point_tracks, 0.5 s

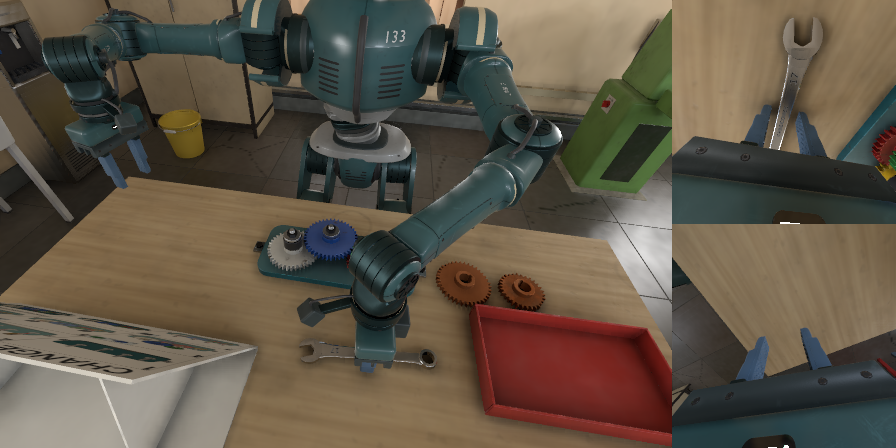R -398 -98 635, -3 72 70, -40 63 -66, 46. L 48 194 500, -2 72 70, 7 -70 72, 36. Base. Camera 502, 3 -72 -69
0: (102.0, 114.5, 0.551)
1: (144.4, 164.1, 0.657)
2: (116.8, 182.0, 0.613)
10: (374.7, 307.9, 0.416)
11: (366.4, 332.6, 0.520)
12: (366.4, 368.0, 0.480)
base: (0.000, 0.000, 0.000)

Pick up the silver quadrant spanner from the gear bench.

0: (101.9, 114.2, 0.551)
1: (144.4, 163.9, 0.657)
2: (116.8, 181.9, 0.613)
10: (374.7, 310.2, 0.420)
11: (366.3, 334.5, 0.524)
12: (366.0, 369.7, 0.484)
